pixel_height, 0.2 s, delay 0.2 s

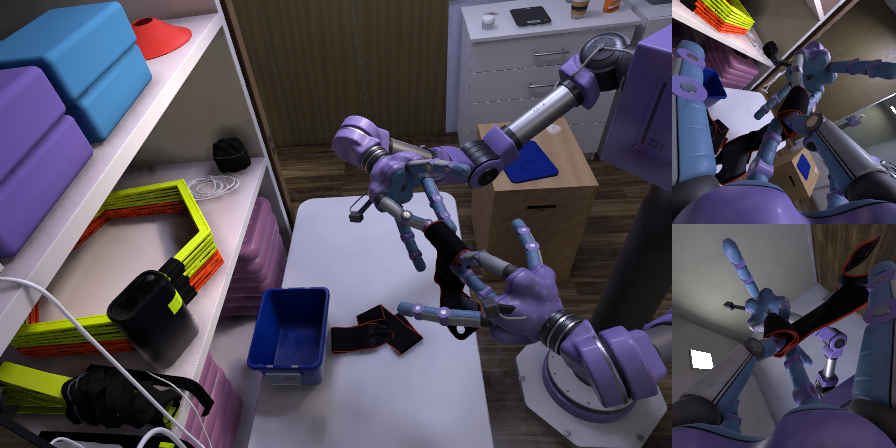R 104 594 575, 53 22 -82, 81 16 57, 1, tips 0 -10 182, 134 0 167, 0 10 184, -133 0 167. L 127 613 502, -54 15 83, -13 -99 9, 1, tips 0 10 181, 131 0 169, 4 -10 184, -130 0 169. Camera 1140, -10 69 71, 99 15 0

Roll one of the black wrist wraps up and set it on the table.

R439227546500500500499t500513492i487500508m500480490r513500508 L461263527500500500499t500491495i500500500m496513494r501500501
